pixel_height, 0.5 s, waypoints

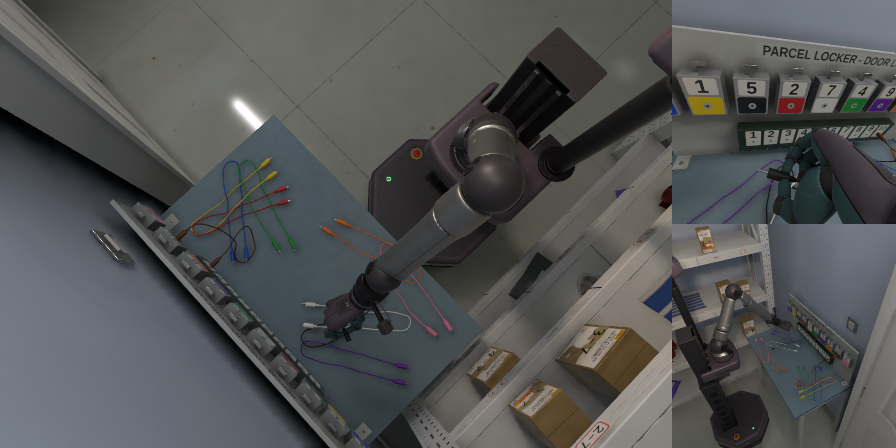R 21 1303 -73, 12 89 -44, -96 0 -27, 1, tips 15 35 106, 19 56 107, 6 45 62, -10 43 56, -22 42 51. Base. Camera 1497, 0 99 15, 100 0 0

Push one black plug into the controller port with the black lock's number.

R337340374476553500499t503518490i504482487m500500500r500500500l500500500 B500500500
